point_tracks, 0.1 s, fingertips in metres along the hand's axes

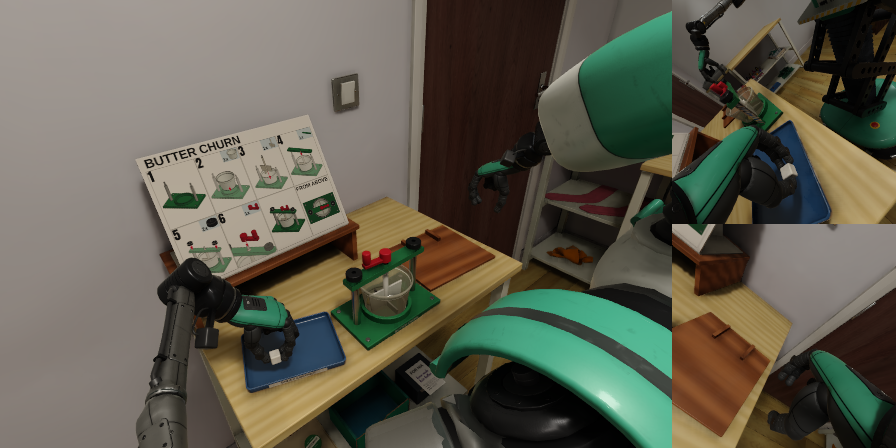R 381 -52 942, 7 85 52, -57 -39 72, 44, tips 15 17 124, 23 77 126, 6 76 125, -10 40 66, -22 39 59. L -110 237 679, 8 85 52, -93 24 -26, 16, tips 15 -30 124, 24 -61 125, 6 -61 125, -10 -41 62, -22 -40 56. Base. Camera 601, -8 -85 -52
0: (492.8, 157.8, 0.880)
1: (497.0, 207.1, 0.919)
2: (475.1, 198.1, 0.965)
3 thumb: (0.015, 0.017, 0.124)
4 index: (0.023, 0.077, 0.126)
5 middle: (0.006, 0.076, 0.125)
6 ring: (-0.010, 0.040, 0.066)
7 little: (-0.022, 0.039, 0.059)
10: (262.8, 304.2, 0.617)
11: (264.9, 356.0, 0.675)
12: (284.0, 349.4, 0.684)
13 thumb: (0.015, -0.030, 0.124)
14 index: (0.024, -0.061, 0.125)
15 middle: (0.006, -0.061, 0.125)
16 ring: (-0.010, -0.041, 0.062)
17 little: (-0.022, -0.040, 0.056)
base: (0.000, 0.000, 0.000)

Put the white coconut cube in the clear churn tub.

0: (492.9, 157.8, 0.880)
1: (497.0, 207.1, 0.919)
2: (475.2, 198.2, 0.965)
3 thumb: (0.014, 0.017, 0.124)
5 middle: (0.006, 0.075, 0.125)
7 little: (-0.021, 0.039, 0.059)
10: (269.2, 281.4, 0.620)
11: (275.2, 334.9, 0.677)
12: (286.3, 331.0, 0.683)
13 thumb: (0.015, -0.034, 0.123)
14 index: (0.024, -0.059, 0.125)
15 middle: (0.006, -0.059, 0.124)
16 ring: (-0.010, -0.041, 0.061)
